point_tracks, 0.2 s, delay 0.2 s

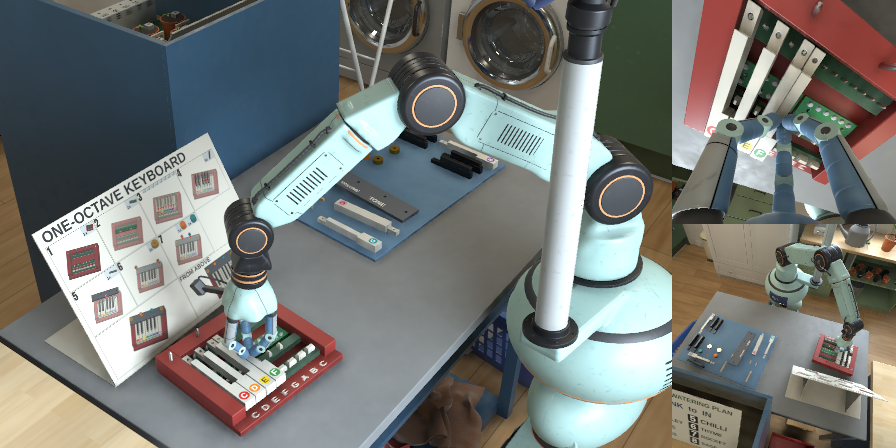R -150 216 1544, -5 84 55, 67 -38 64, 1, tips 0 -13 146, 6 3 146, -5 3 146. Base. Camera 1140, 1 -81 -59
0: (248.3, 292.4, 1.479)
1: (244.4, 349.9, 1.537)
2: (253.3, 344.2, 1.551)
3: (0.000, -0.013, 0.146)
4: (0.006, 0.003, 0.146)
5: (-0.005, 0.003, 0.146)
base: (0.000, 0.000, 0.000)

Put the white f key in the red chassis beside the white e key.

0: (248.3, 292.3, 1.478)
1: (240.7, 352.2, 1.532)
2: (256.9, 341.9, 1.556)
3: (0.000, -0.017, 0.147)
4: (0.015, 0.008, 0.147)
5: (-0.015, 0.008, 0.147)
